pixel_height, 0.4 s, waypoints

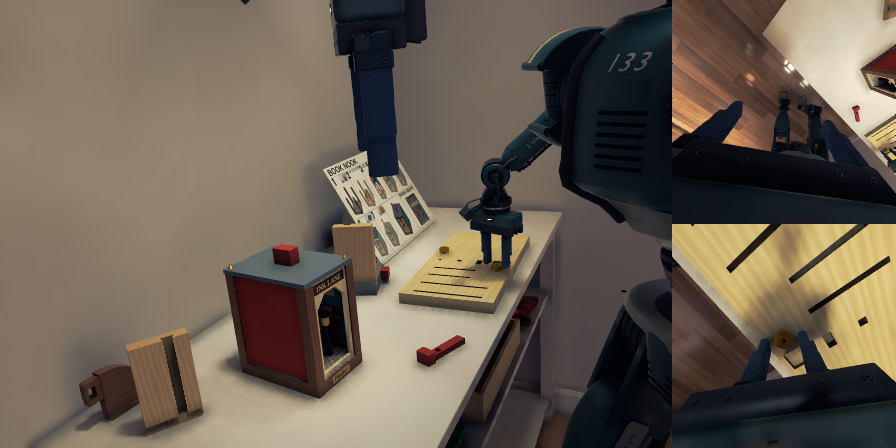R 326 489 1225, -1 100 0, -64 -1 77, 39. L 24 71 449, 0 100 0, -2 0 100, 110. Base. Camera 540, -3 28 96, 99 11 0

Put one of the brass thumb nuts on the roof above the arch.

R496263041499499500500 L374146470 B500500500
